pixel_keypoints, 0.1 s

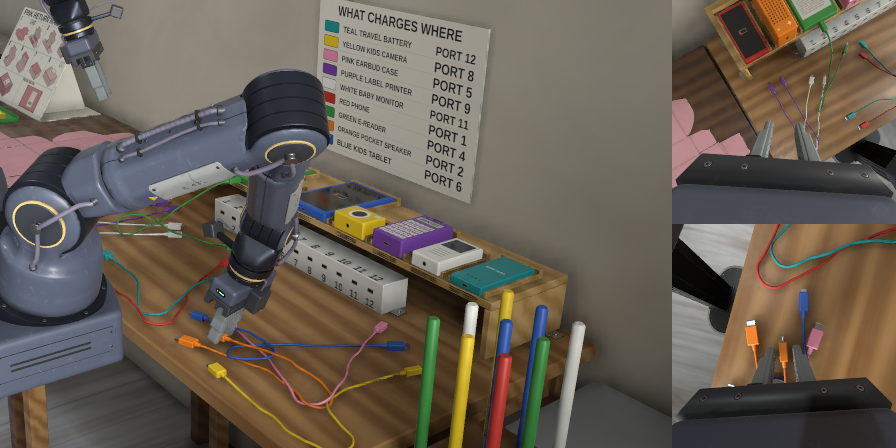R -183 171 1444, -38 78 50, 51 -28 81, 25. L -480 -272 1869, 29 88 37, 9 36 -93, 30. Base. Camera 696, 5 -93 -35

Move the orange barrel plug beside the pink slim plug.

R410574499382661506389654493 L245219500266307500270298500
